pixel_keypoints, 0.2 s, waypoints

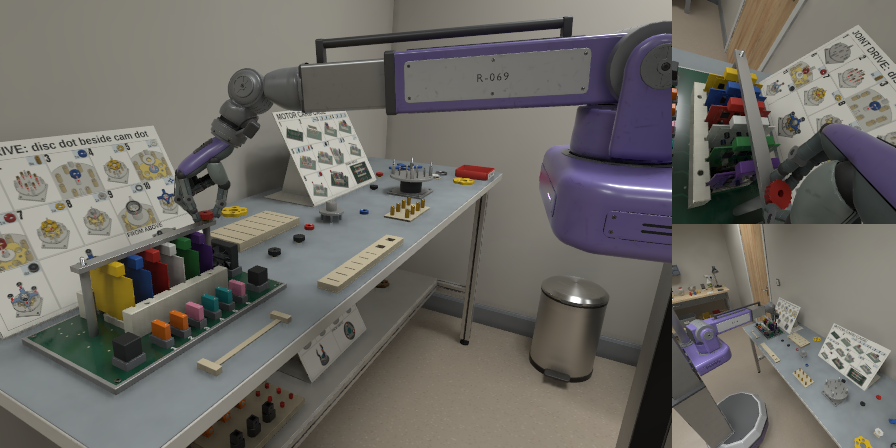R -236 -21 849, 7 94 33, -96 15 -22, 20, tips 15 29 121, 25 63 123, 6 65 123, -8 28 67, -17 30 59. Base. Camera 394, 2 -95 -32

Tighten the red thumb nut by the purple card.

R359380506375480493363480510t501517494i498489497m499490497r500500498l501501499
